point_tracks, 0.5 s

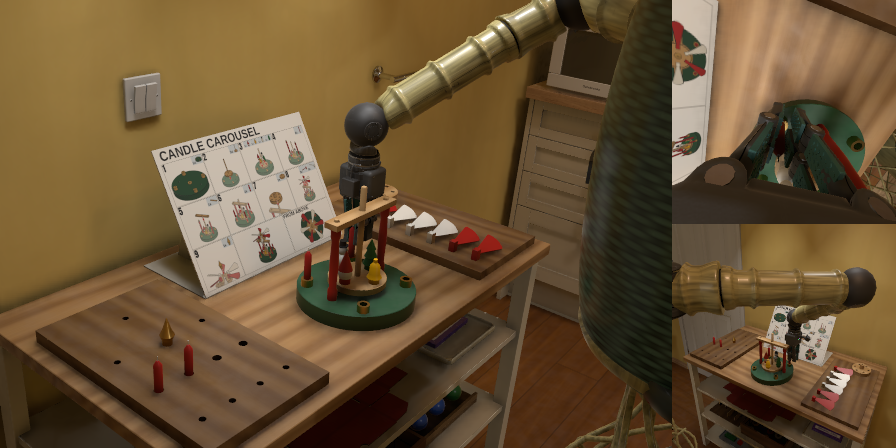R 46 17 1562, -6 91 41, 77 30 -56, 13. Base. Camera 752, 6 -91 -41
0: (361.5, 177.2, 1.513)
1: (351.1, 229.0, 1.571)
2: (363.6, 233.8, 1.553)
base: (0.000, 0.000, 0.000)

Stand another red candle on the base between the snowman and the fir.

0: (360.6, 184.6, 1.519)
1: (352.8, 236.8, 1.573)
2: (360.3, 239.8, 1.562)
